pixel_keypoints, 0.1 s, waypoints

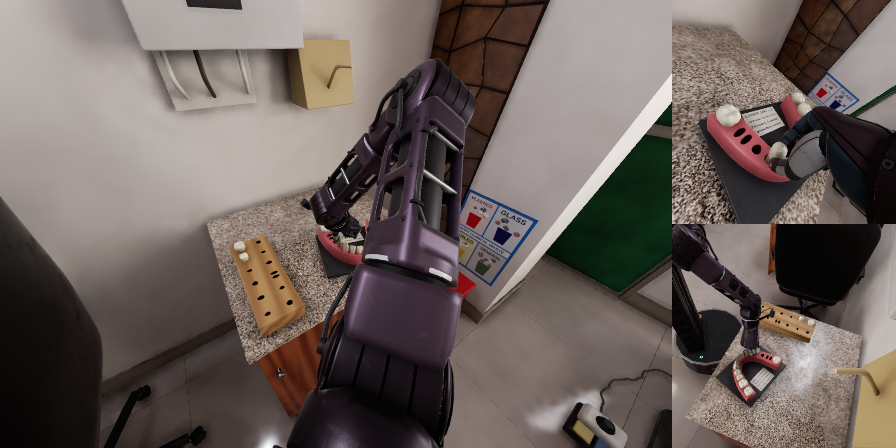R 15 42 667, -14 71 69, 71 -41 57, 9, tips 13 25 104, 13 55 105, 6 38 53, -8 35 48, -18 34 43. Base. Head -69 39. Camera 543, 0 -78 -63

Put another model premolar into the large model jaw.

R511483520502529522506524514t501511497i501489497m500500500r500499501l501499501 B500501501 E501500
